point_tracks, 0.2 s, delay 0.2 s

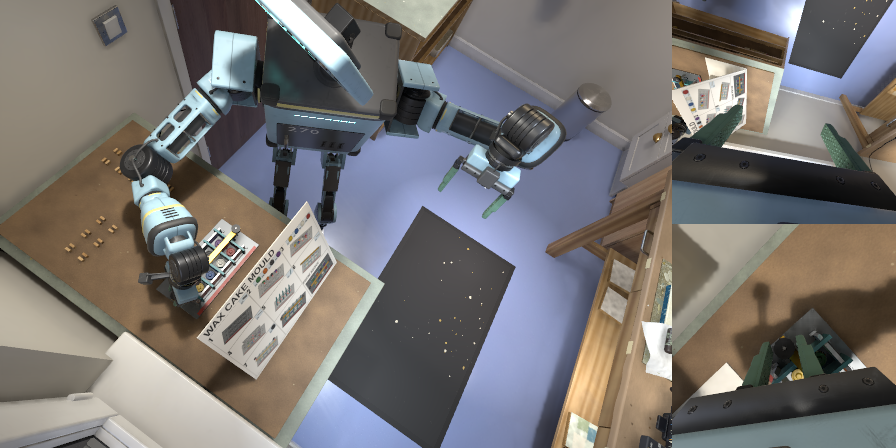R -440 195 990, -48 49 73, -44 -85 29, 34. L 304 -58 853, -33 62 71, 84 53 -7, 110. Base. Camera 1974, 18 -39 -90
0: (181.8, 277.2, 0.903)
1: (177.7, 303.0, 0.982)
2: (171.5, 285.2, 0.998)
10: (496.7, 160.6, 0.768)
11: (487.7, 213.0, 0.849)
12: (439.9, 183.9, 0.858)
base: (0.000, 0.000, 0.000)

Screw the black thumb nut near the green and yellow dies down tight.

0: (170.0, 280.9, 0.888)
1: (177.4, 303.3, 0.982)
2: (171.2, 285.5, 0.998)
